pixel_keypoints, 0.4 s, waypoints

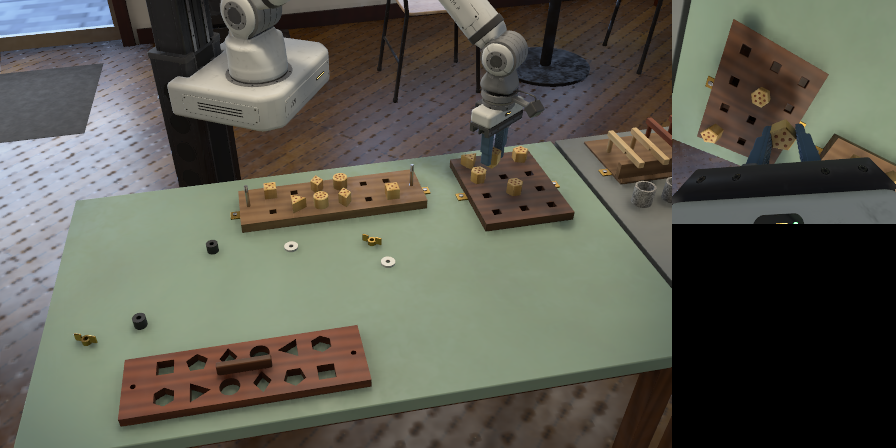R 326 -143 1369, 5 78 62, -74 44 -50, 31. Base. Camera 1642, -4 -79 -62

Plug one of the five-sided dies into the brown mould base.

R591325497592395499586410496 B500500500
